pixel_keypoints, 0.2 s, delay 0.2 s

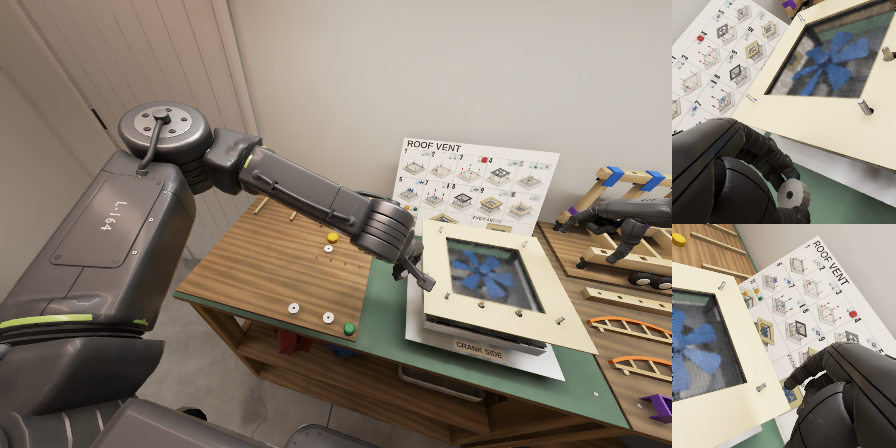R 477 34 424, 0 73 68, -34 -64 69, 46, tips 13 -1 105, 13 79 105, 5 36 62, -8 34 55, -18 33 50. L 137 98 465, -1 73 68, -71 47 -52, 18, tips 13 -23 104, 20 -53 105, 5 -54 105, -9 -34 48, -18 -35 43. Base. Camera 542, 0 -73 -68

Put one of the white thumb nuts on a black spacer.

R809446500767543505733510495t500501500i500499500m500500500r500500500l500500500 L643528363612598395617586382t501486496i499507498m500506498r500499499l500501501 B500500500
